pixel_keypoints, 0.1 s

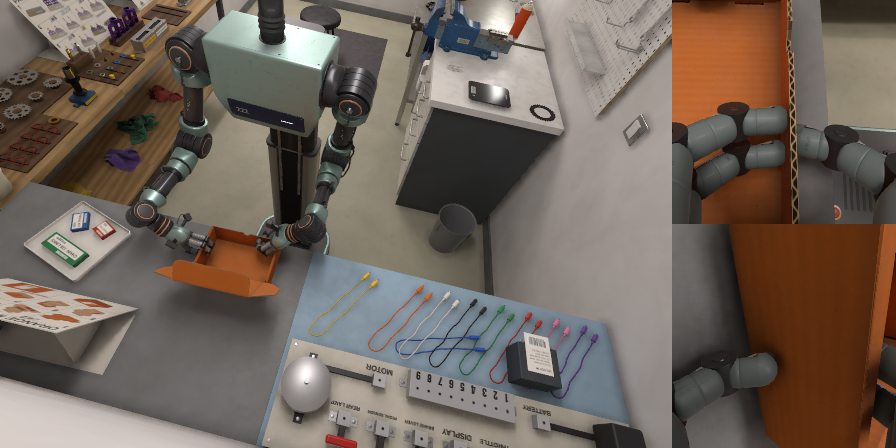R -430 97 1133, 65 54 54, 74 -26 -62, 13, tips 0 -13 124, 12 17 130, -12 18 130. L -261 62 1158, -80 20 57, 22 -77 59, 0, tips 0 10 129, 12 -5 130, -12 -5 130. Base. Camera 1914, 10 -55 -83

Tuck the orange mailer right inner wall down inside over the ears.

R342513498371544497375542505t500509499i500489493m500488493 L448517501425522501423529501t500485489i500514490m500513492 B500500500
